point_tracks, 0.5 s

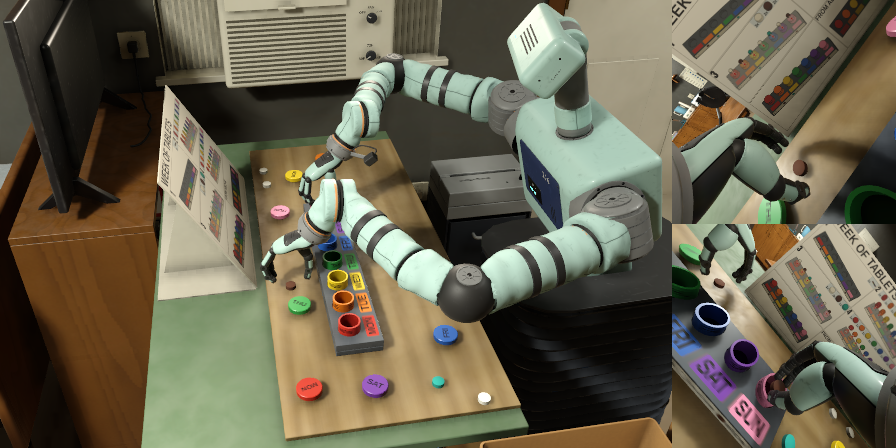R -35 -50 1474, 3 81 58, -97 17 -19, 14, tips 12 27 104, 18 53 105, 3 54 105. L -89 98 1307, 3 82 57, 100 -2 -2, 52, tips 12 -7 104, 18 -72 105, 3 -71 105. Base. Camera 871, -1 -82 -57
0: (316.6, 152.1, 1.404)
1: (326.5, 199.0, 1.477)
2: (311.5, 201.5, 1.470)
3: (0.012, 0.027, 0.104)
4: (0.018, 0.053, 0.105)
5: (0.003, 0.054, 0.105)
10: (284.8, 222.6, 1.238)
11: (307.7, 273.1, 1.306)
12: (270.7, 273.8, 1.308)
13: (0.012, -0.007, 0.104)
14: (0.018, -0.072, 0.105)
15: (0.003, -0.071, 0.105)
base: (0.000, 0.000, 0.000)

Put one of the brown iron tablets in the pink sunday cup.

0: (316.3, 149.2, 1.401)
1: (328.1, 196.2, 1.474)
2: (309.4, 199.2, 1.466)
3: (0.013, 0.022, 0.104)
4: (0.018, 0.056, 0.105)
5: (0.003, 0.057, 0.105)
10: (284.8, 222.6, 1.238)
11: (307.8, 273.1, 1.306)
12: (270.6, 273.8, 1.308)
15: (0.003, -0.072, 0.105)
